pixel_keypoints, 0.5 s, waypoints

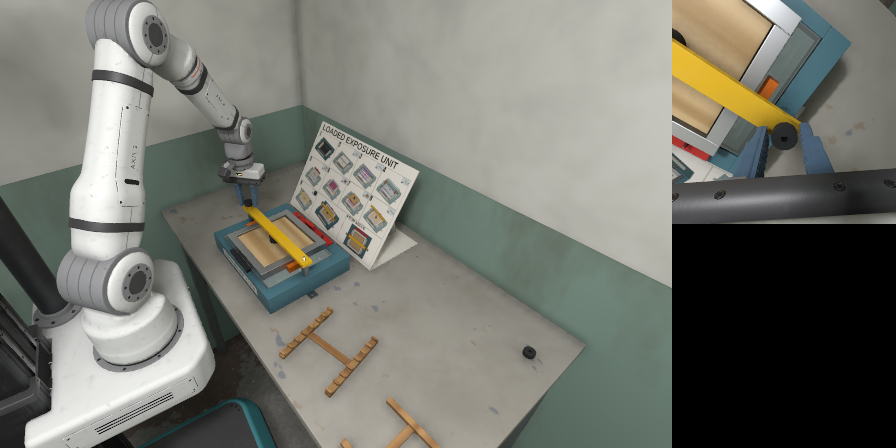R -258 -66 1095, 1 79 61, -98 -12 17, 31. Base. Camera 735, -1 -79 -61

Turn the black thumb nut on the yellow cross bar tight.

R406411500418460518405471482 B500500500
